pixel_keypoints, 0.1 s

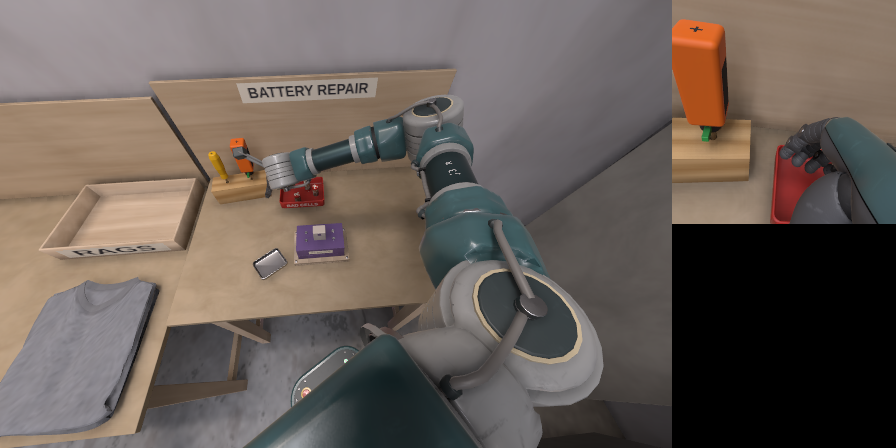R -202 -126 717, -43 43 79, 19 -81 55, 71, tips 15 5 124, 21 90 125, 4 91 125, -13 91 122, -28 92 108. Base. Head -35 56. Camera 651, 0 -55 -83

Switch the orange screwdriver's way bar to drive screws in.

R437396549419443539432412541t500499500i500500500m500499500r500500500l500500500 E501500
